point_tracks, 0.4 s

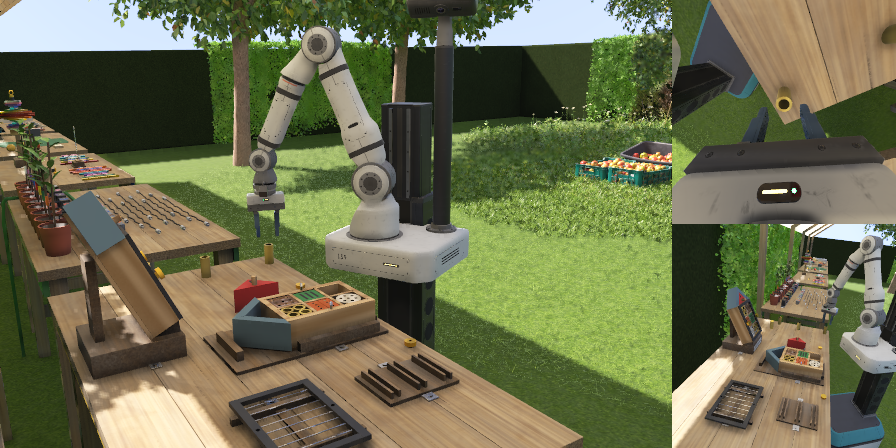R -208 26 1911, 4 97 25, -99 7 -14, 45. Base. Camera 594, -2 -97 -25
0: (264.2, 192.7, 1.881)
1: (277.4, 230.6, 1.915)
2: (255.9, 232.2, 1.906)
base: (0.000, 0.000, 0.000)

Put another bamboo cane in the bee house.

0: (264.8, 202.5, 1.889)
1: (278.0, 240.1, 1.923)
2: (256.6, 241.7, 1.914)
base: (0.000, 0.000, -0.001)
